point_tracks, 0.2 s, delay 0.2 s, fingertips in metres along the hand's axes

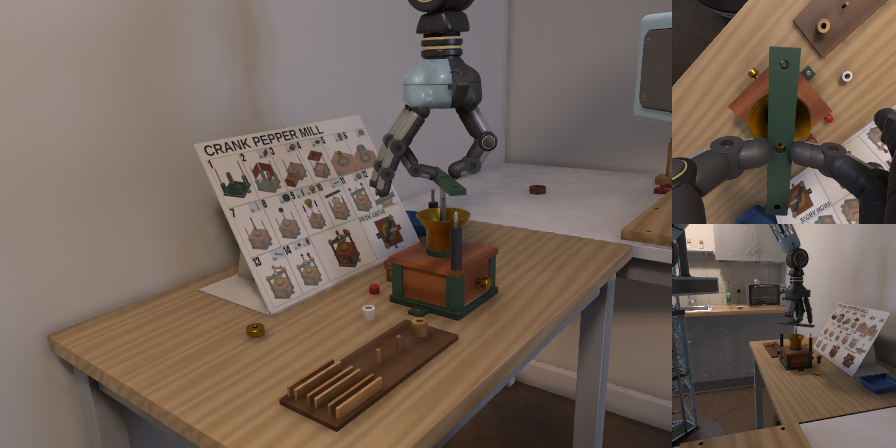R 161 -73 901, 4 96 27, -100 6 -5, 16, tips 0 -23 159, 30 94 177, 0 15 161, -30 96 176. Base. Camera 1212, -6 -96 -28
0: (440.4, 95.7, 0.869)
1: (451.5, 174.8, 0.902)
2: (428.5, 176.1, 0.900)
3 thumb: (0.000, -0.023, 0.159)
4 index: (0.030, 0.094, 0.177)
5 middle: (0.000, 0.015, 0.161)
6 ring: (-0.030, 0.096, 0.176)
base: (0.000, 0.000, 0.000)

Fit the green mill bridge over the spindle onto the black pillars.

0: (440.6, 103.0, 0.871)
1: (446.9, 181.9, 0.904)
2: (433.3, 182.7, 0.903)
3 thumb: (0.000, -0.007, 0.149)
4 index: (0.030, 0.095, 0.176)
5 middle: (0.000, -0.009, 0.144)
